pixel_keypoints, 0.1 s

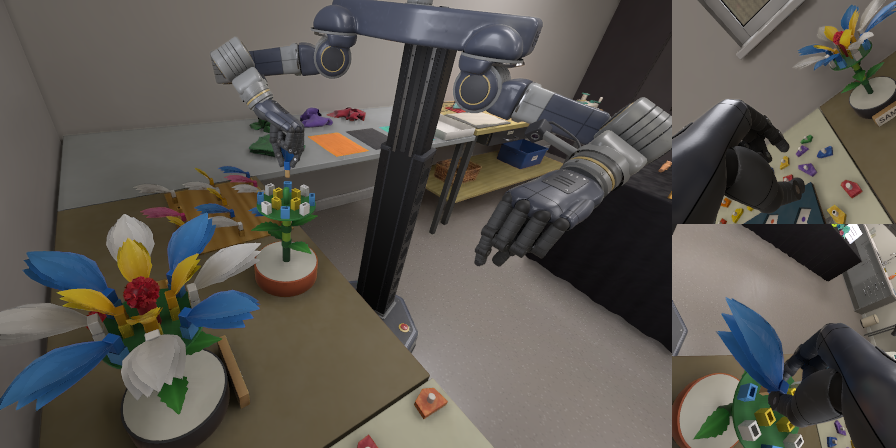R -116 -148 766, -7 92 39, 99 10 -6, 2, tips 15 36 124, 16 60 125, 7 45 63, -10 43 56, -22 41 51. L 208 43 430, -38 84 38, 78 8 62, 19, tips 15 -23 125, 15 -71 126, 7 -44 74, -10 -40 66, -21 -39 59. Base. Camera 625, 9 -82 -57

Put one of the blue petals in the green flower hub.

R450328500448407501454407504t501507498i501492498m500500500r500500500l501499500 L711425499660547496648546503t500500500i500500500m500500500r500500500l500500500 B500500500
